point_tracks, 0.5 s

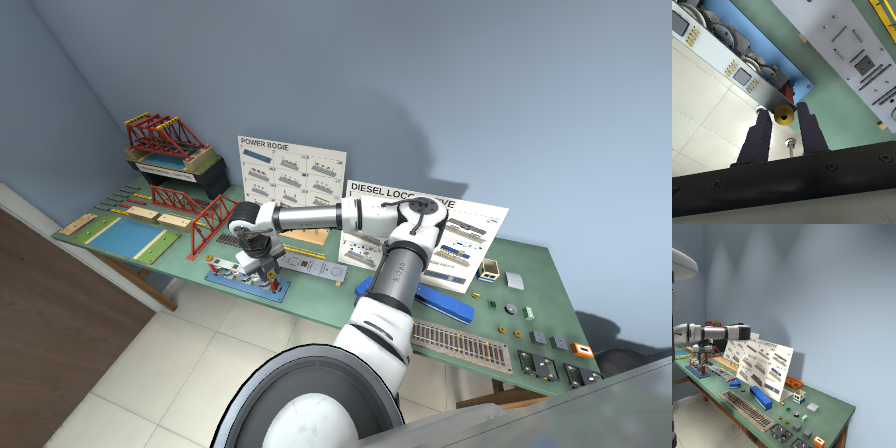R -192 145 653, 1 68 73, 77 -47 43, 30. Base. Camera 677, 0 -68 -73
0: (258.3, 247.7, 0.565)
1: (261.3, 277.5, 0.642)
2: (276.5, 267.9, 0.663)
base: (0.000, 0.000, 0.000)

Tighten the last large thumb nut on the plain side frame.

0: (258.5, 247.8, 0.565)
1: (270.3, 279.9, 0.637)
2: (268.0, 265.7, 0.669)
